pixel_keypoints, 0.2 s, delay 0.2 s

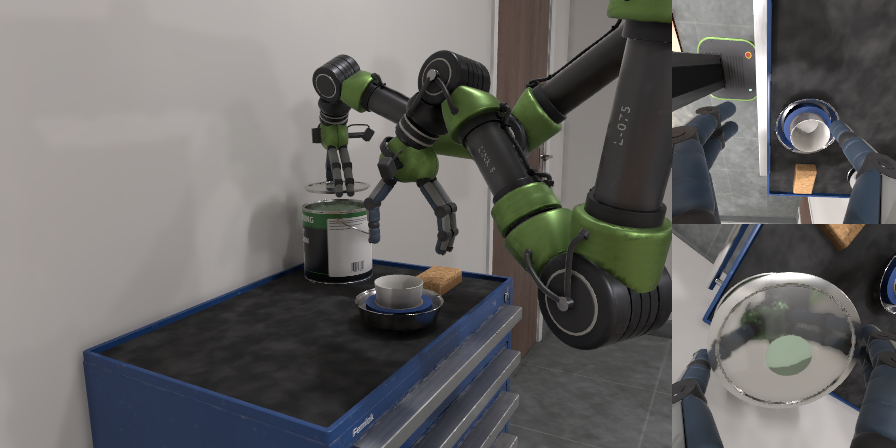R 2 -71 1286, 6 99 11, 18 10 -98, 126, tips 0 -84 140, 12 83 141, -12 83 141. L 108 21 907, 3 98 20, -82 -9 57, 100, tips 0 59 145, 12 -58 146, -12 -58 147. Camera 382, -3 -98 -20

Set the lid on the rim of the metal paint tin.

R490367506487450506499455507t500505503i500497502m500496502 L570400500536513501610526498t500500500i500500501m500500500
